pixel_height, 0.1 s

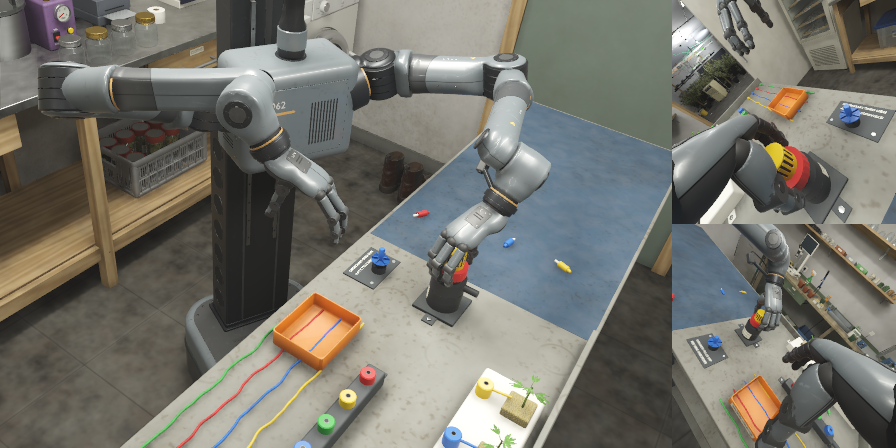R 14 653 868, 0 100 0, 97 0 -25, 96, tips 17 -13 122, 29 106 123, 6 107 125, -18 107 121. L 300 781 929, 0 100 0, 83 0 56, 64, tips 17 -6 124, 27 -87 125, 6 -87 124, -16 -87 121. Base. Camera 887, 6 60 79, 100 -10 0

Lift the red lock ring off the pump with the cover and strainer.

R304218234500500500500 L452265105500556500500t500500500i500500500m500499500r500500500 B500500500
